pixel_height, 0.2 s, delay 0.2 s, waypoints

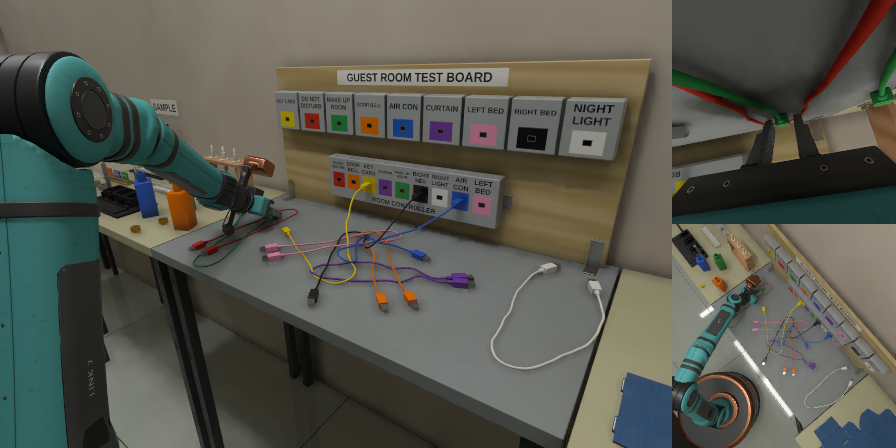R -204 428 1105, 44 56 70, -84 0 54, 27. Camera 446, -2 39 92, 100 5 0

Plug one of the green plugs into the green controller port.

R272213015500500500500
